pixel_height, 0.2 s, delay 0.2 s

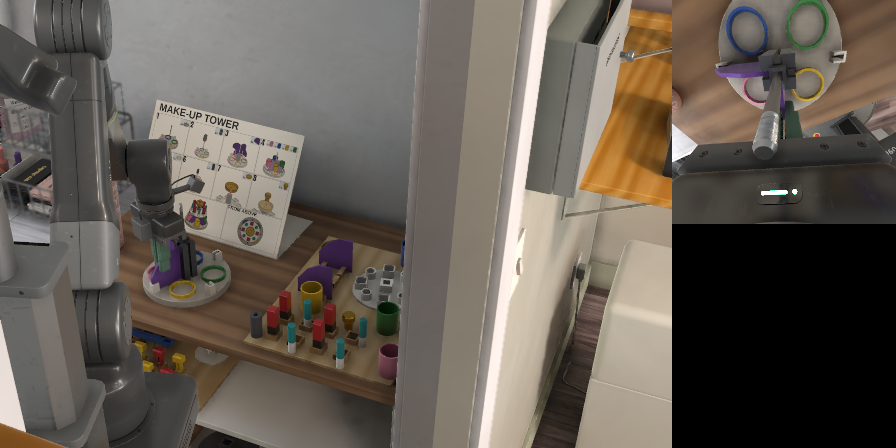R -318 1057 1481, 0 100 0, 69 0 -72, 3. Base. Camera 1126, 1 55 84, 100 -1 0

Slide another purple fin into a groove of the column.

R161263068500500500515
